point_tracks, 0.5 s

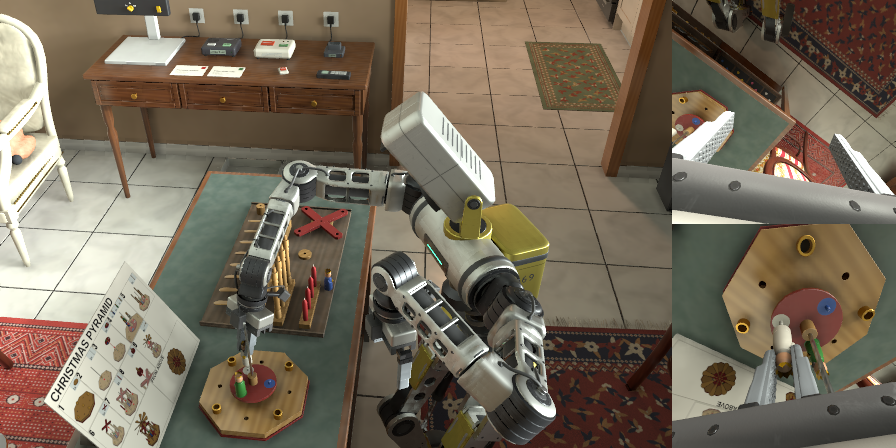R -214 291 1566, -17 89 43, 72 41 -56, 17. L 101 250 1241, 2 80 60, 32 57 -76, 110. Base. Camera 2097, -2 -80 -60
0: (249.8, 304.1, 1.514)
1: (239.1, 342.7, 1.576)
2: (249.2, 350.8, 1.555)
10: (391.3, 310.8, 1.169)
11: (402.8, 383.2, 1.192)
12: (376.5, 333.0, 1.291)
base: (0.000, 0.000, 0.000)

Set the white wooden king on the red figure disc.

0: (250.6, 311.4, 1.527)
1: (242.1, 351.2, 1.585)
2: (247.6, 355.6, 1.573)
10: (391.4, 310.9, 1.169)
11: (402.9, 383.4, 1.192)
12: (376.5, 333.2, 1.291)
